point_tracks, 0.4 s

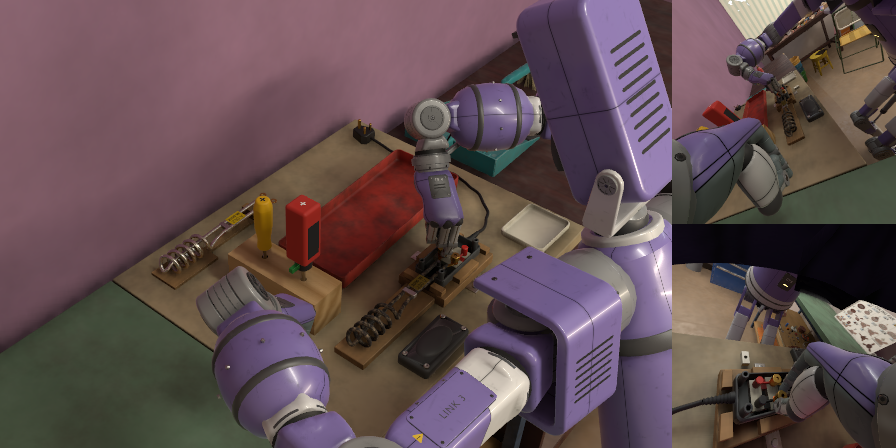R 185 38 1554, -2 77 63, 21 62 -75, 1, tips 15 37 124, 16 62 125, 6 44 63, -10 42 56. L -60 192 1242, -2 77 64, -49 55 -68, 0, tips 21 -44 80, 17 -46 124, 6 -44 75, -10 -40 66. Base. Camera 1926, 2 -77 -64
0: (448.6, 189.7, 1.479)
1: (439.6, 240.7, 1.562)
2: (443.2, 248.5, 1.547)
3: (0.015, 0.037, 0.124)
4: (0.016, 0.062, 0.125)
5: (0.006, 0.044, 0.063)
6: (-0.010, 0.042, 0.056)
10: (291.0, 299.1, 1.165)
11: (287.9, 365.3, 1.235)
12: (295.3, 355.9, 1.248)
13: (0.021, -0.044, 0.080)
14: (0.017, -0.046, 0.124)
15: (0.006, -0.044, 0.075)
16: (-0.010, -0.040, 0.066)
base: (0.000, 0.000, 0.000)

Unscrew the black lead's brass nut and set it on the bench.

0: (449.1, 189.6, 1.479)
1: (444.5, 240.0, 1.564)
2: (439.6, 248.6, 1.546)
3: (0.017, 0.034, 0.124)
4: (0.016, 0.064, 0.125)
5: (0.006, 0.044, 0.064)
6: (-0.010, 0.042, 0.057)
10: (291.4, 298.9, 1.165)
11: (288.3, 365.1, 1.235)
12: (295.8, 355.7, 1.248)
14: (0.017, -0.047, 0.125)
16: (-0.010, -0.040, 0.067)
